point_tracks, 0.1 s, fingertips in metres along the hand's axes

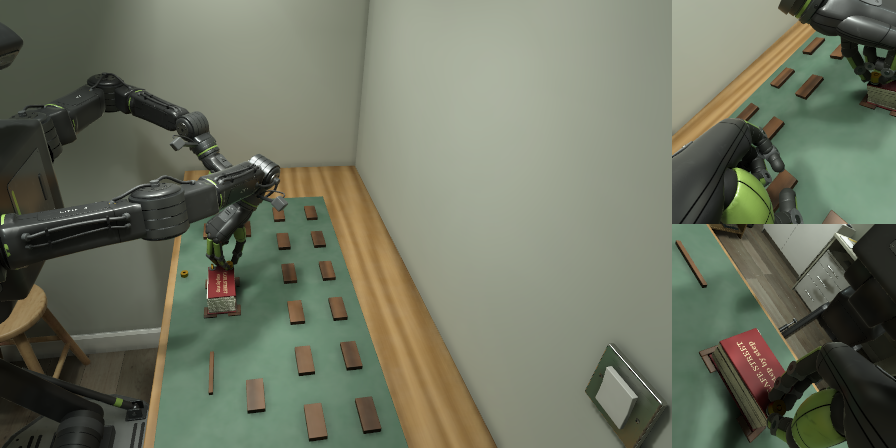R -247 87 1125, -5 84 53, -78 30 -55, 8, tips 15 34 124, 24 58 126, 6 57 125, -10 40 60, -21 40 54. L -293 -44 1279, -11 93 35, -96 -19 20, 9, tips 18 -30 107, 18 -64 108, 7 -43 74, -10 -40 66, -21 -39 59. Base. Camera 1587, 6 -84 -53
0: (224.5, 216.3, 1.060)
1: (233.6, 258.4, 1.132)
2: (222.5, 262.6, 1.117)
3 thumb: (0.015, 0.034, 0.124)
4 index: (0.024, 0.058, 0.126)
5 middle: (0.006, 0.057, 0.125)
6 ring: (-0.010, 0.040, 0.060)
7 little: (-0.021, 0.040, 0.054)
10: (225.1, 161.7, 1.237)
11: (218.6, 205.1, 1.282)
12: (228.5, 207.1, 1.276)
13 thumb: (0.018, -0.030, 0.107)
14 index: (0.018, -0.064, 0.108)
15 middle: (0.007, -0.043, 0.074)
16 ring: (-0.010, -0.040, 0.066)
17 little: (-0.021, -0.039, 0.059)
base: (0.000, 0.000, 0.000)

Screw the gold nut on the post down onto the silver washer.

0: (224.5, 216.7, 1.061)
1: (232.4, 260.3, 1.128)
2: (223.6, 261.5, 1.122)
3 thumb: (0.017, 0.048, 0.120)
4 index: (0.023, 0.051, 0.123)
5 middle: (0.006, 0.052, 0.123)
6 ring: (-0.010, 0.041, 0.057)
7 little: (-0.021, 0.041, 0.052)
10: (225.1, 161.7, 1.237)
11: (218.6, 205.1, 1.282)
12: (228.6, 207.2, 1.276)
17 little: (-0.021, -0.040, 0.059)
